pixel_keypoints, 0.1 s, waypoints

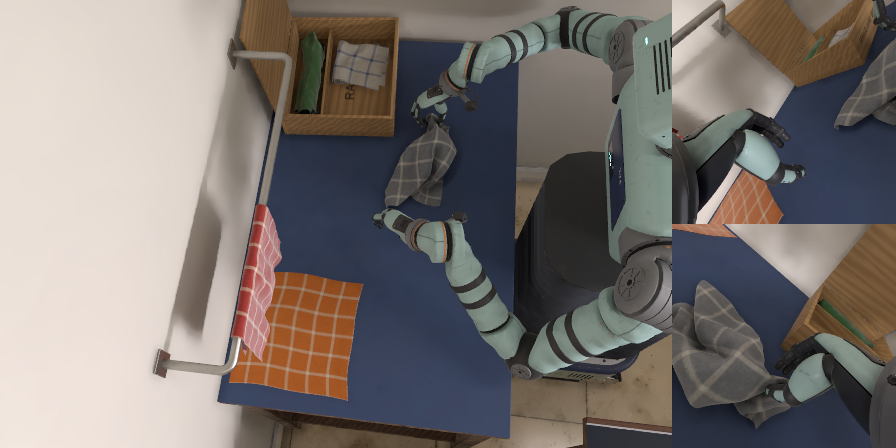R 227 -245 1499, 16 54 83, -98 -4 22, 24, tips 13 21 104, 18 56 106, 3 58 105. L 123 11 1352, -7 25 97, 81 58 -9, 38, tips 13 -14 104, 18 -65 106, 3 -65 105. Base. Camera 1364, -9 -38 -92

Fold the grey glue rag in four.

R591293499604346498583346499t500496500i500506500m500502500 L556451530564489526538472527t500500500 B499500500
